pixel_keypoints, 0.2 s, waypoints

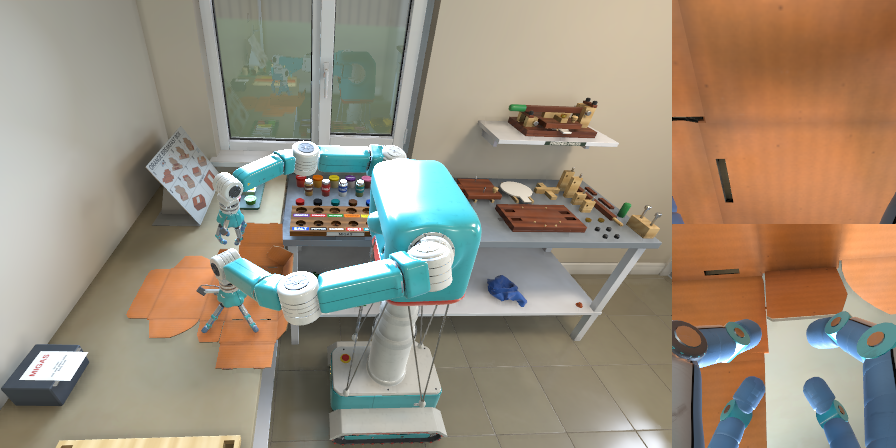R -354 47 1209, -13 75 65, -70 -53 47, 40, tips 0 -27 123, 27 0 123, 0 27 123, -26 0 123. L -313 284 1109, -4 81 58, -74 -42 53, 126, tips 0 105 99, 105 0 99, 0 -105 99, -105 0 99. Base. Camera 877, 5 -81 -58

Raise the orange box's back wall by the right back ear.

R394493512401540511389523513t500500500i500500500m500500500r500500500 L395598507388621507415659504t500499500i498500503m500499498r499500498 B500500500
